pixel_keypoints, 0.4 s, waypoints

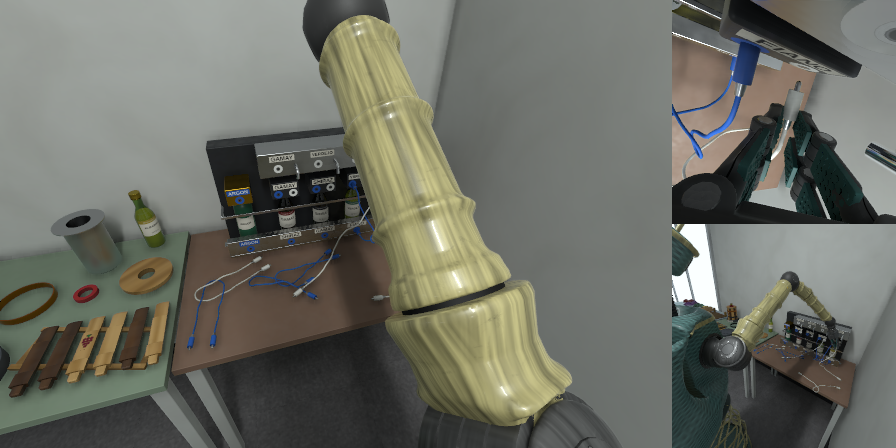R 241 -141 1036, 40 58 71, 86 -51 -6, 14. Base. Head -42 37. Camera 762, 0 -80 -60

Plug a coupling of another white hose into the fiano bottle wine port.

R558397510565437509570432510 B500500500 E501500
